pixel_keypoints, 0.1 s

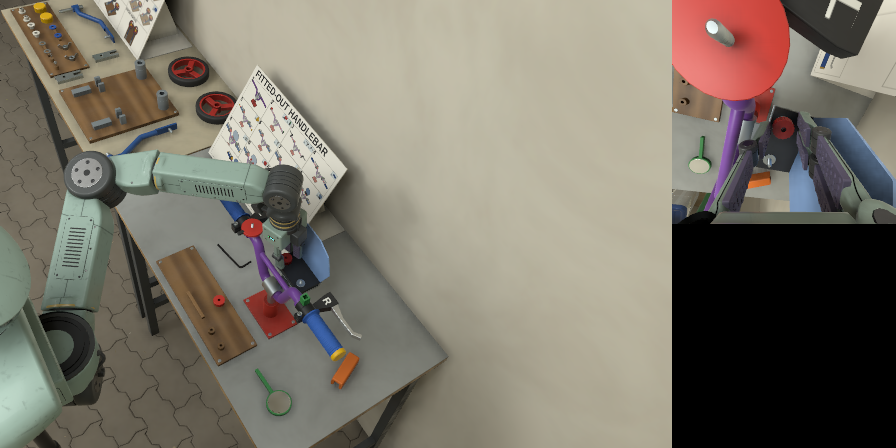R -111 70 1336, -4 56 83, 61 -64 46, 34. Base. Camera 1263, 14 -61 -78

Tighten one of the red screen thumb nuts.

R449501500444555502456536499 B500500500
